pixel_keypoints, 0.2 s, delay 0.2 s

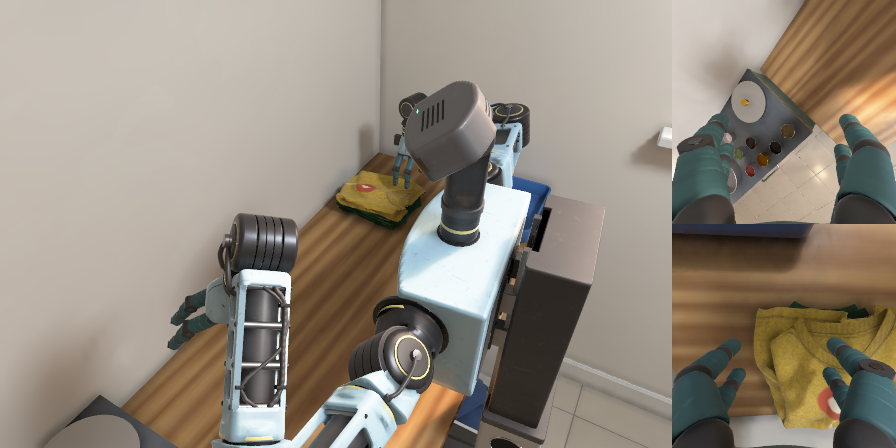R 221 -150 1585, 1 81 59, -51 51 -69, 89, tips 18 -53 131, 19 53 131, -19 52 131, -19 -53 131. L -160 158 745, -35 61 71, 93 15 33, 112, tips 19 66 131, 19 -66 131, -19 -66 131, -19 67 131. Base. Camera 987, -4 -77 -63

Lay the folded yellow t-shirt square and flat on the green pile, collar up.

R574383505579422507564448504t500500500i500500500m500500500r500500500 L407598500432668500341657500t500500500i500500500m500501500r500500500 B500500500
